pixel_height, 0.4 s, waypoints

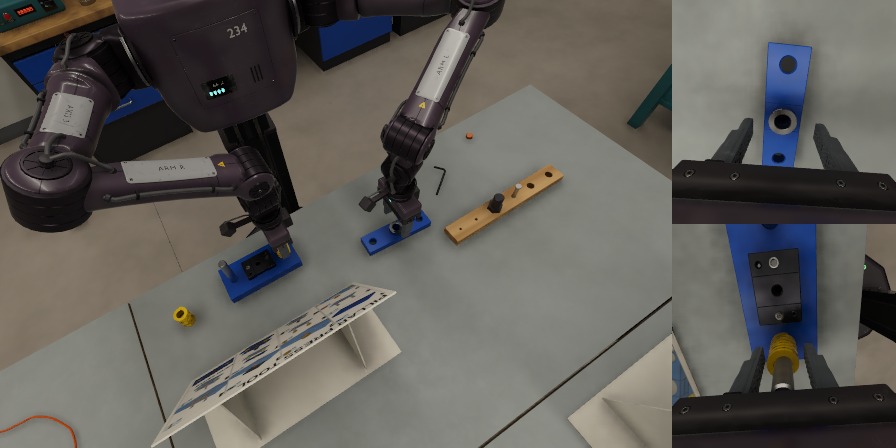R -205 794 439, 0 100 0, -50 0 87, 44. L 80 796 495, 0 100 0, -46 0 89, 69. Base. Camera 856, -7 85 53, 100 9 0

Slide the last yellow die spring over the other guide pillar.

R270228143500500500508 L396220060 B500500500
